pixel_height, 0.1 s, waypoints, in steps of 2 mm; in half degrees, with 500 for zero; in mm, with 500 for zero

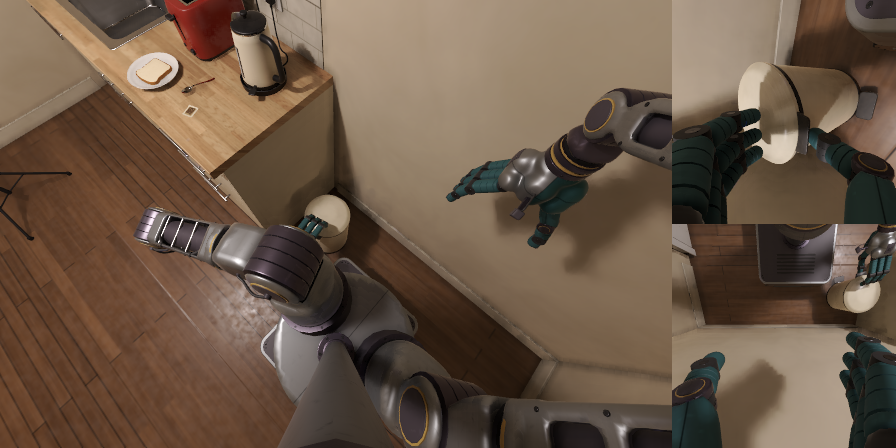R 438 665 291, 0 100 0, -73 0 68, 202, tips 0 -119 232, 37 116 235, 0 116 235, -37 116 235. L -107 1313 468, 37 67 65, -33 74 -58, 77, tips 0 54 232, 37 -51 234, 0 -51 235, -37 -51 235. Camera 1698, 0 93 36, 100 0 0

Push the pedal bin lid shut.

R496211517500500500500t500500500i500500500m500500500r500500500 L314230191500500500499t500499500i500500500m500500500r500499500
